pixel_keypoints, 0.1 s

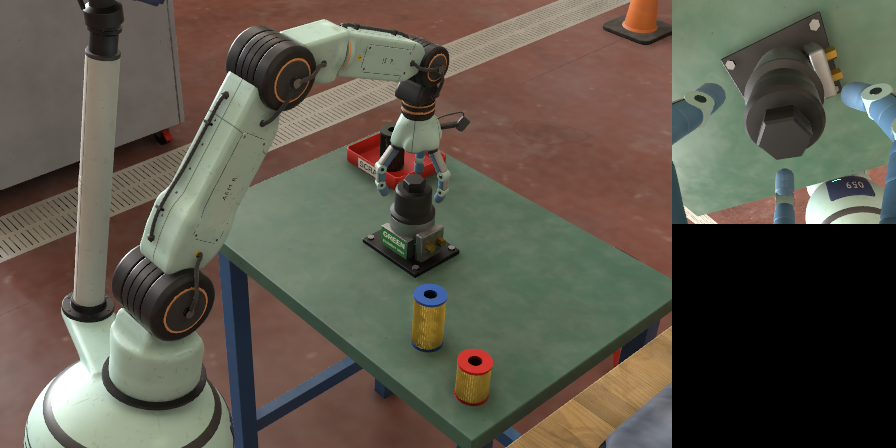R 145 -75 1804, 0 81 58, -23 56 -79, 99, tips 0 -58 147, 50 28 147, -49 29 147. Base. Camera 1131, 0 -82 -58

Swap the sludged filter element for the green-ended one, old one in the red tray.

R575332484580389487570444485t500500500i501501500m499500500 B500500500
